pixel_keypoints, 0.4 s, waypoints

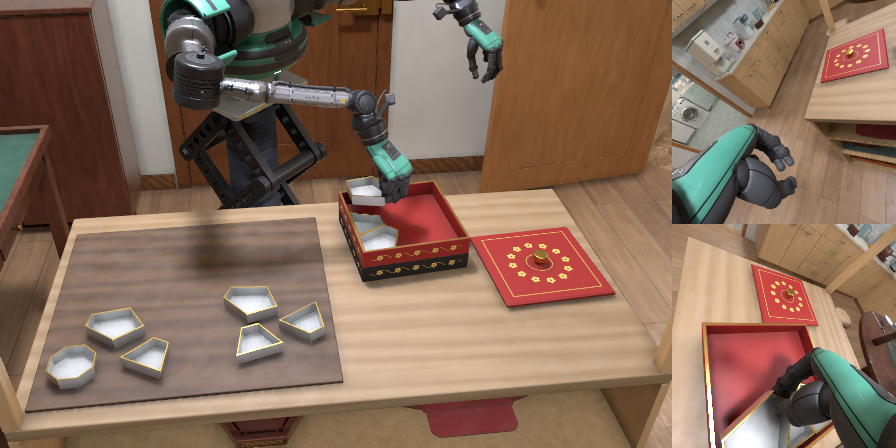R 116 -64 1539, -15 75 65, 83 45 -33, 0, tips 15 39 124, 24 52 126, 7 52 125, -10 43 56, -22 42 50. L 372 -380 1795, 1 81 59, -78 -36 51, 13, tips 15 -33 124, 24 -60 125, 7 -61 125, -10 -40 66, -22 -39 60. Base. Camera 965, 0 -81 -59

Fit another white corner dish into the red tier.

R566394503549456502555463502t503521492i497490496m498492496r500500500l501499501 L648210500638276499647279501t500500500i500500500m500500500r500500500l501500500 B500500500
